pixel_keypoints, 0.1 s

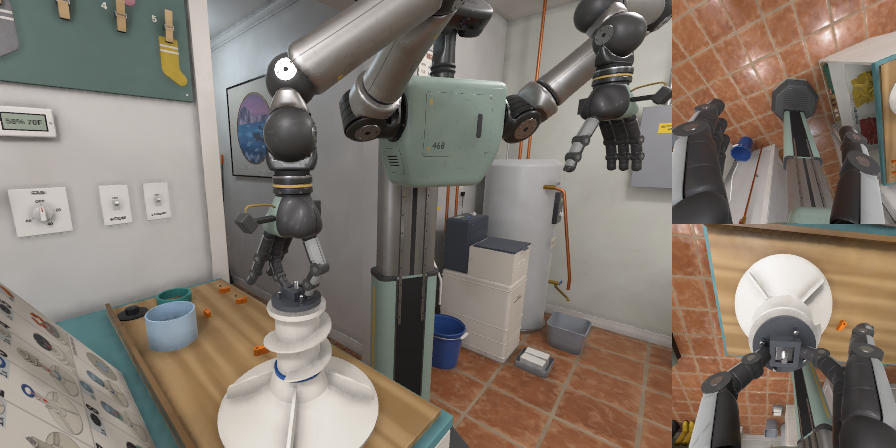R -64 98 508, 1 98 21, -80 -12 59, 29, tips 0 -23 145, 23 84 143, 0 23 146, -23 87 142. L 531 -122 640, 1 98 20, -96 7 -28, 126, tips 0 76 145, 23 -74 147, 0 -74 147, -23 -74 147. Base. Camera 425, -1 -98 -20

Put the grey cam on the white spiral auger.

R458484502468597510452590493t500512496i500505496m500479493r500502498 L769315501732409500785408500 B500500500
